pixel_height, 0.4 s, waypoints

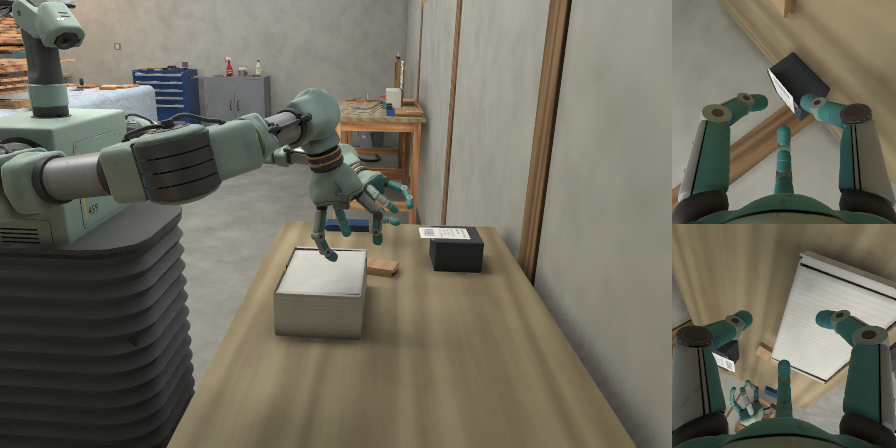R 31 340 936, 29 95 12, -91 23 35, 80, tips 0 -48 147, 42 24 147, -41 24 146. L 160 396 1304, 60 39 -70, -25 92 30, 43, tips 0 30 147, 26 -15 147, -26 -15 147. Base. Camera 503, 0 31 95, 100 -1 0

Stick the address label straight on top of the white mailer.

R356235174514518500501t500500500i500500501m499500500 L404213101499499500501t500500500i500500499m500500499 B500500500
